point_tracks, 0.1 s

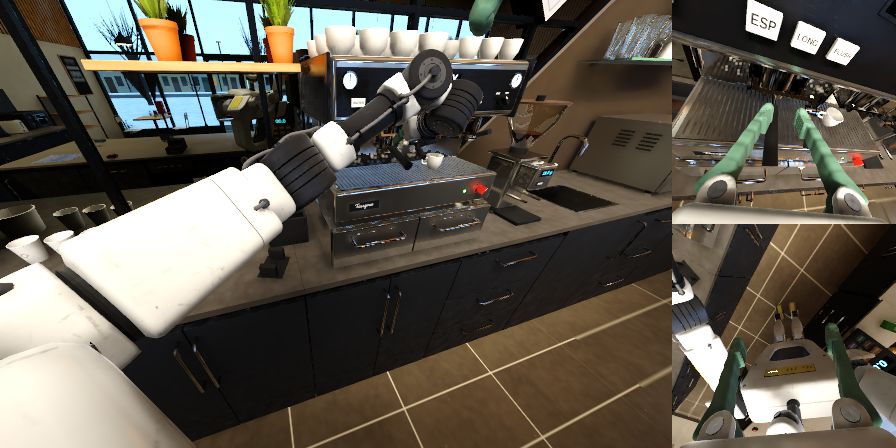R 169 -136 136, 0 84 54, 88 25 -39, 124. L 205 -254 669, -7 -15 99, 97 -24 3, 34. Camera 611, 0 -84 -54
0: (865.9, -519.6, 0.071)
1: (478.8, 13.4, 0.165)
2: (818.5, -21.2, 0.108)
10: (421.7, 127.0, 0.550)
11: (412.3, 135.7, 0.670)
12: (394.9, 139.8, 0.668)

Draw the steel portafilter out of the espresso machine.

0: (856.0, -508.3, 0.073)
1: (477.2, 14.7, 0.166)
2: (812.8, -19.1, 0.109)
10: (415.7, 131.5, 0.572)
11: (404.9, 139.7, 0.692)
12: (388.7, 144.4, 0.688)
